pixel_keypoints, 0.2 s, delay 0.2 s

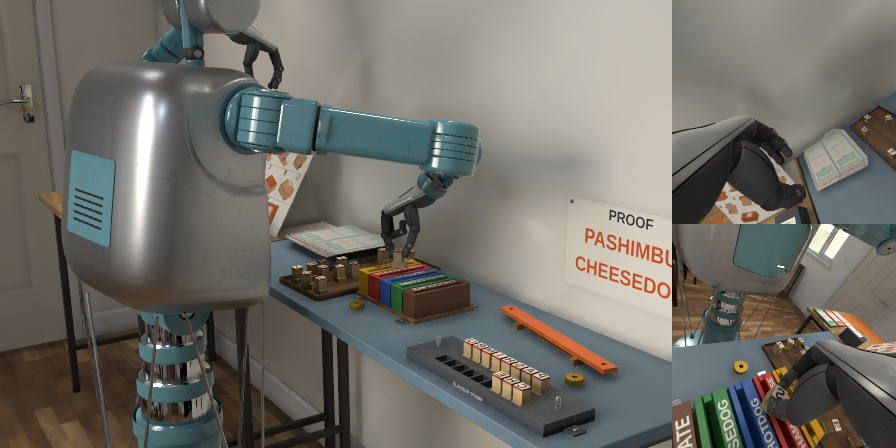R 129 55 1757, -3 100 8, -88 -7 46, 5, tips 15 32 124, 16 59 125, 6 45 63. L -168 -324 1982, 3 97 24, -77 17 -61, 39, tips 15 -19 124, 24 -74 125, 6 -74 125. Base. Camera 589, -3 -97 -24

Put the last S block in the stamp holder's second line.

R577470432584563433575564429t502519494i503483493m500499501 L424211500417291501436289499t500500500i500501500m500500500
